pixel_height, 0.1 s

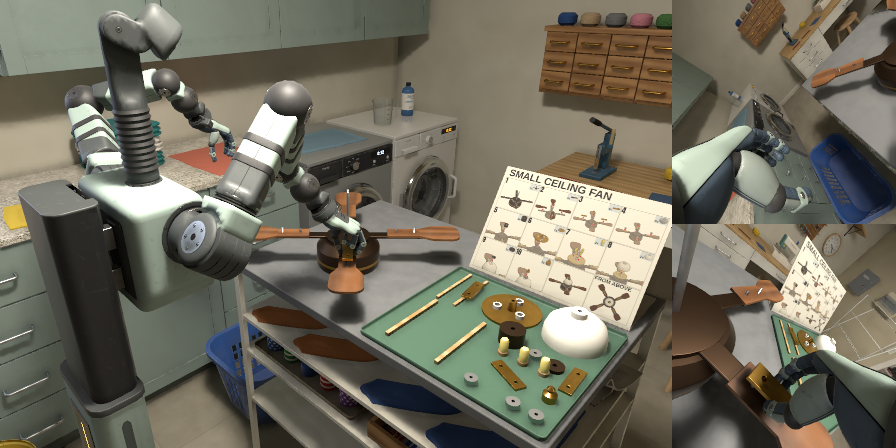R 22 589 1121, 1 100 5, 100 -1 -5, 21, tips 12 23 104, 20 56 105, 5 57 105, -8 36 47. L -337 430 1421, 0 100 0, -60 0 -80, 48, tips 13 -9 104, 17 -70 106, 4 -70 105, -10 -71 103. Base. Camera 712, -1 42 91, 100 1 0

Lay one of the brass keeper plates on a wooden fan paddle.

R347250121500500500485t502516495i499491497m499494498r500500500 L222154282500500500501t500500500i501500499m500499501r500500500 B500500500
